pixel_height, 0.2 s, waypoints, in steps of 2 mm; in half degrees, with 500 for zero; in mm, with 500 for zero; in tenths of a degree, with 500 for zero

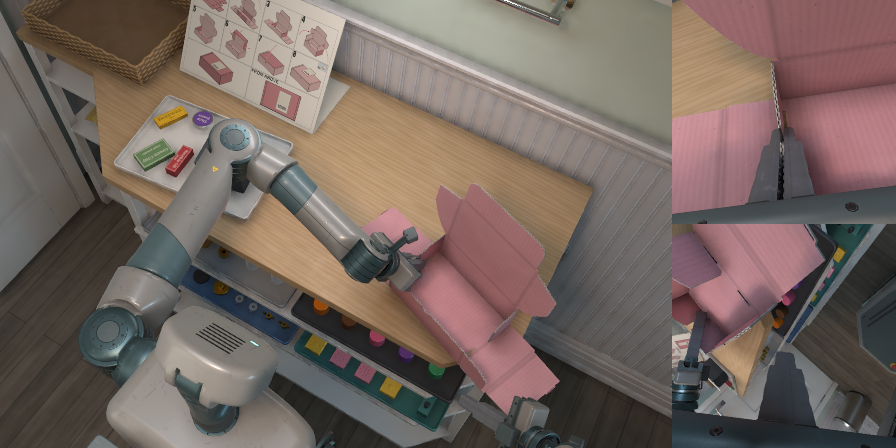R 284 1308 397, -50 62 61, -28 55 -79, 0. L 212 1344 723, 51 76 39, 61 0 -79, 2. Base. Camera 2224, 2 85 52, 100 -2 0

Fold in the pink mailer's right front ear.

R467389445501498499500 L416264434500500500498 B500500500
